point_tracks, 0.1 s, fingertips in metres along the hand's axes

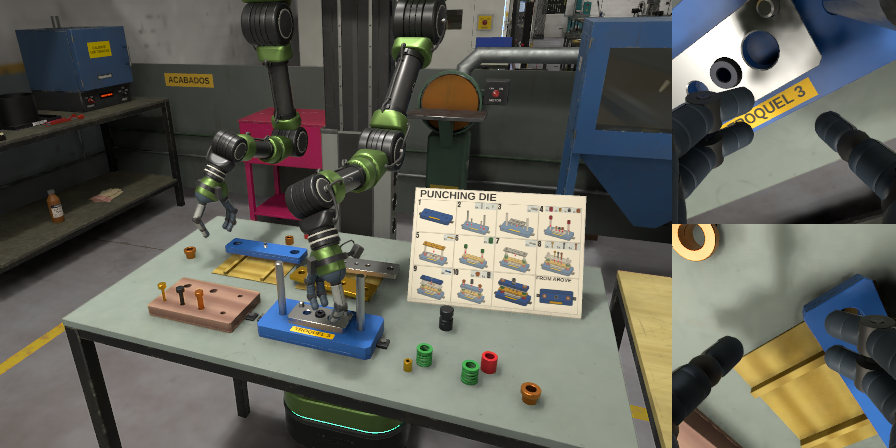R -336 13 1407, 3 91 40, 75 -29 60, 49, tips 0 -34 146, 12 32 147, -12 32 147. L -20 173 1020, -3 87 49, 52 43 -74, 36, tips 0 28 146, 12 -26 147, -12 -26 147. Base. Camera 1540, -2 -92 -40
0: (210.3, 187.4, 1.359)
1: (204.7, 231.2, 1.387)
2: (226.4, 224.1, 1.428)
3 thumb: (0.000, -0.034, 0.146)
4 index: (0.012, 0.032, 0.147)
5 middle: (-0.012, 0.032, 0.147)
10: (326.7, 258.4, 0.962)
11: (332.5, 315.5, 1.000)
12: (318.5, 300.2, 1.041)
13 thumb: (0.000, 0.028, 0.146)
14 index: (0.012, -0.026, 0.147)
15 middle: (-0.012, -0.026, 0.147)
base: (0.000, 0.000, 0.000)

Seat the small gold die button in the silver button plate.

0: (210.2, 187.8, 1.358)
1: (204.6, 231.6, 1.386)
2: (226.4, 224.4, 1.427)
5 middle: (-0.012, 0.033, 0.146)
10: (346.6, 272.0, 0.915)
11: (351.5, 331.8, 0.951)
12: (337.8, 314.8, 0.994)
15 middle: (-0.012, -0.025, 0.147)
